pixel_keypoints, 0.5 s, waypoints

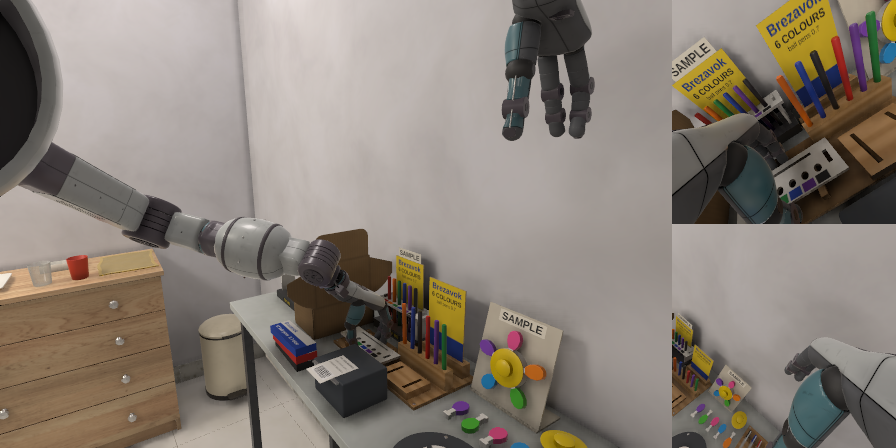R 253 -123 496, 4 98 21, 76 -17 63, 119, tips 21 -14 152, 30 130 154, 6 130 155. L 81 293 1015, 4 97 22, -87 14 -48, 61, tips 21 -18 154, 30 -100 155, 6 -99 155. Base. Camera 542, -4 -98 -21

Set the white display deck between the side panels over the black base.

R710193501676351501725349501 L530605501522677505541667496t500495499i500506499m500506499 B500500500
